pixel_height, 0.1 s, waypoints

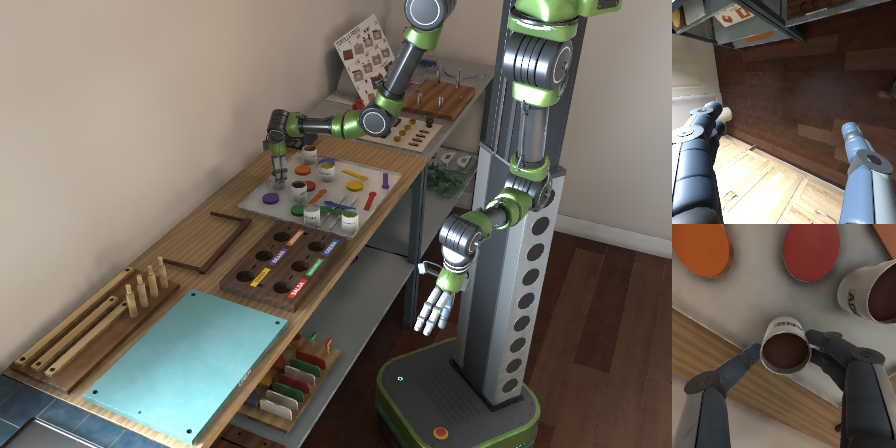R -200 1249 2153, 0 100 0, 30 0 -95, 44, tips 0 -31 145, 12 31 146, -12 31 147. L 229 1139 1260, -35 83 -43, 43 55 72, 126, tips 0 75 145, 12 -74 147, -12 -74 147. Base. Camera 1305, 0 56 83, 100 0 0

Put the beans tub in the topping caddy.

R277170068500500500486t500509498i500491499m500491498 L433324166 B500500500
